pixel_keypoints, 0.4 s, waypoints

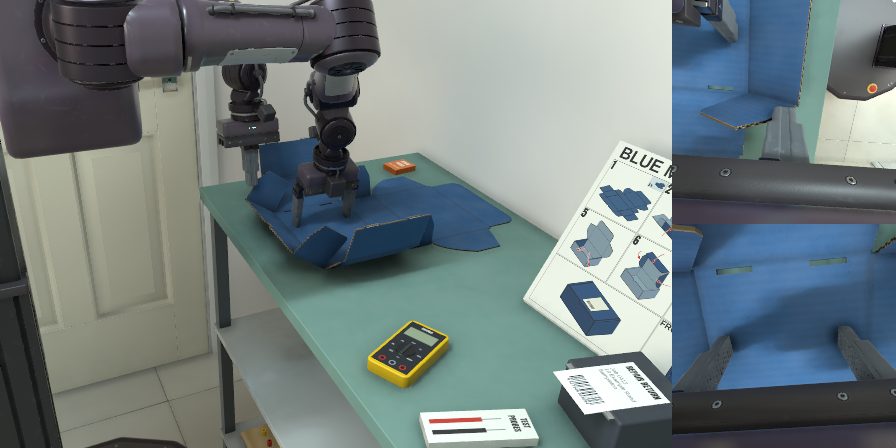R -28 -17 1332, -13 78 62, 89 -18 42, 100. L -167 -89 1310, 2 94 34, -89 17 -42, 0. Base. Camera 1470, 4 -89 -46

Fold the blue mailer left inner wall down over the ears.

R491418502456500501511483503 L431334509429425508441421510 B500500500
